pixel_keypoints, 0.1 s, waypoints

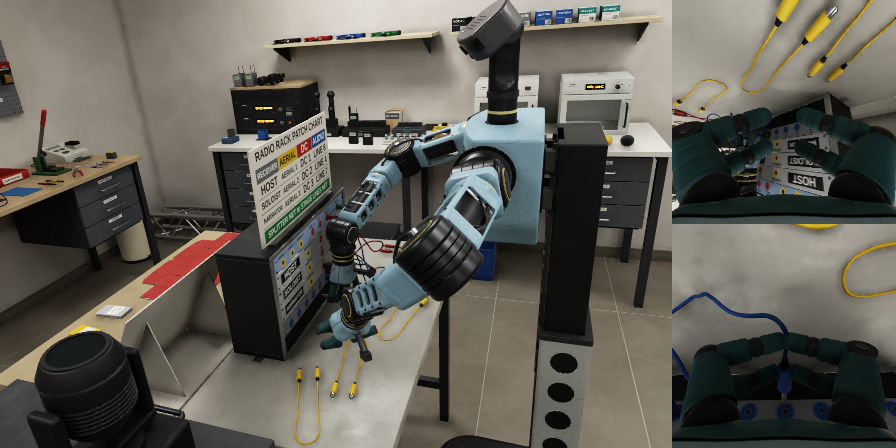R 25 225 1417, 4 92 39, -35 38 -86, 0, tips 19 -5 107, 19 6 107, -19 12 108, -19 -12 107. L 15 258 1158, -17 49 85, -93 22 -31, 21, tips 19 18 109, 19 -19 109, -19 -19 109, -19 19 109. Base. Camera 1607, -8 -92 -38

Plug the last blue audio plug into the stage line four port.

R502559503t500511490i500483484m500481483r500517484 L516640500498668501513663499t500500500i500500500m500501500r500500500 B500500500
